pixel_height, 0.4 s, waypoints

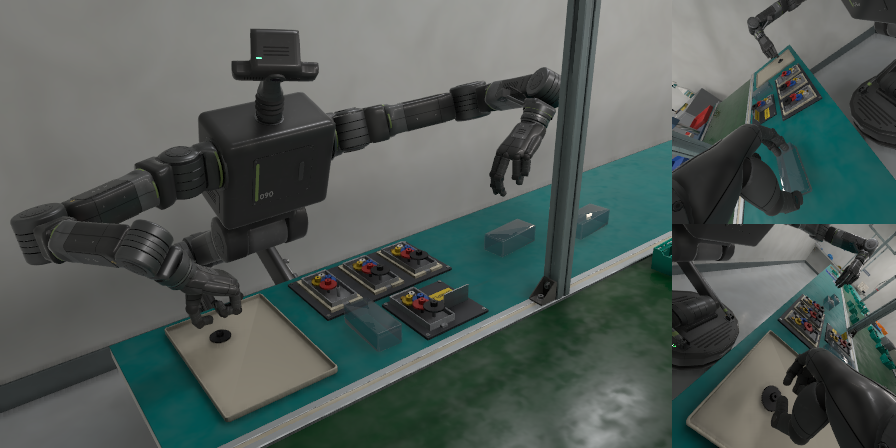R -252 625 935, 0 100 0, 80 0 61, 7, tips 17 31 106, 18 62 108, 7 44 74, -10 40 66, -21 39 59. L 349 540 1285, 0 100 0, 74 0 67, 59, tips 15 -10 125, 24 -84 125, 6 -84 125, -10 -40 66, -21 -39 60. Base. Camera 661, -3 43 90, 100 7 0

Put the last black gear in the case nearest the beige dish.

R221337003500499500499t500500500i500500500m500500500l500500500 L509183121500500500501t500500500i500501500m500500500r500500500l500500500 B500500500
